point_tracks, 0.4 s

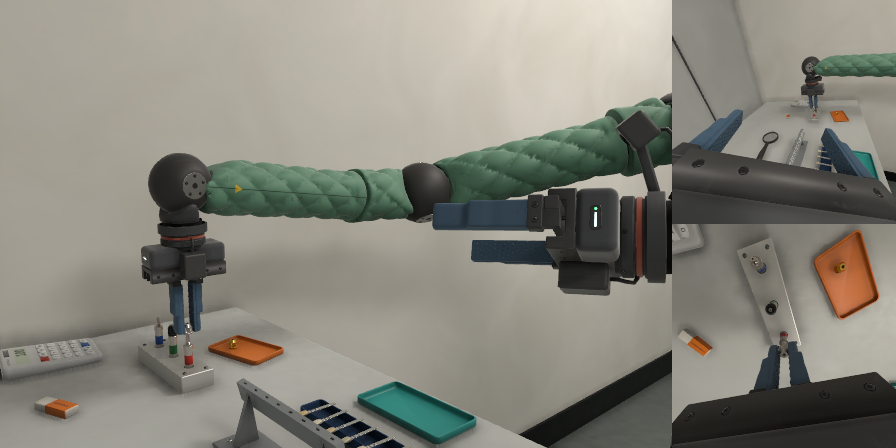R -221 148 880, 0 99 16, 82 -10 56, 13. L 116 10 520, -88 0 47, 45 26 85, 110. Camera 376, 0 -99 -16
0: (182.4, 243.4, 0.861)
1: (175.3, 324.9, 0.871)
2: (196.8, 320.6, 0.889)
10: (619.1, 235.9, 0.464)
11: (485.1, 251.2, 0.576)
12: (446.0, 214.2, 0.465)

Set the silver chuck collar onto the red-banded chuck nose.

0: (183.1, 252.7, 0.863)
1: (180.0, 333.1, 0.876)
2: (193.3, 330.4, 0.888)
10: (619.1, 236.0, 0.464)
11: (485.0, 251.3, 0.576)
12: (446.0, 214.2, 0.465)
